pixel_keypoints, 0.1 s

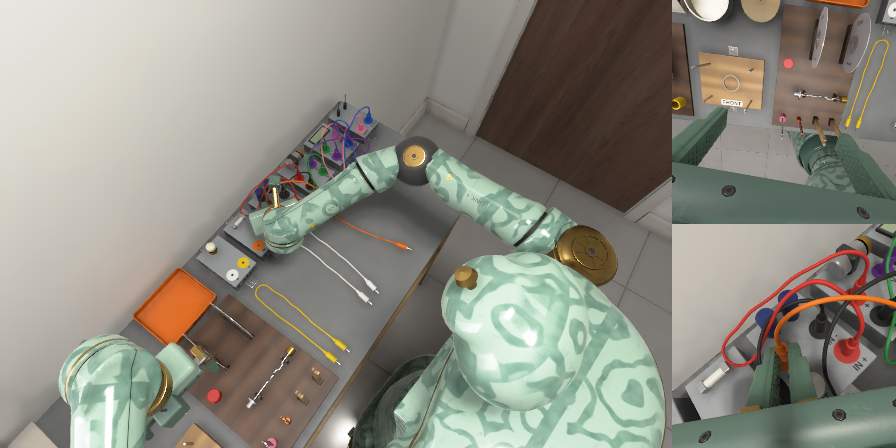R -160 -44 1038, -27 -28 92, 93 -34 17, 10. L -226 250 612, -1 45 89, 67 -66 34, 110. Base. Camera 974, 0 -45 -89

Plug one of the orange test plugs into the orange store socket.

R441494509430476509438472507 L311744500 B500500500
